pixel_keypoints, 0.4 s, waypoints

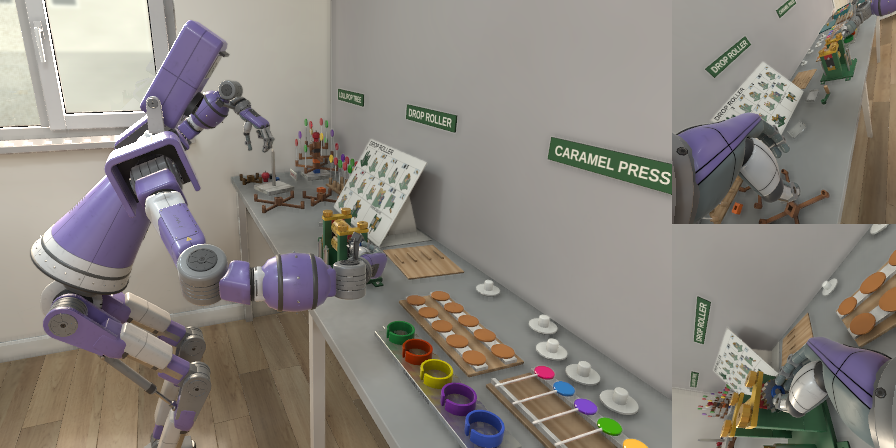R 58 57 1178, -34 -33 88, 88 21 42, 12, tips 15 34 124, 23 61 125, 6 61 125, -10 40 66. L -283 -276 1711, -1 93 36, -94 -13 31, 46, tips 15 -16 125, 24 -77 125, 6 -78 125, -10 -40 66. Base. Camera 592, 1 -94 -35

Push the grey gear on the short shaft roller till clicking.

R540559510514528508527532510t500497501i500501500m500501500r500500500 L420334500t500500500i500500500m500500500r500500500 B500500500
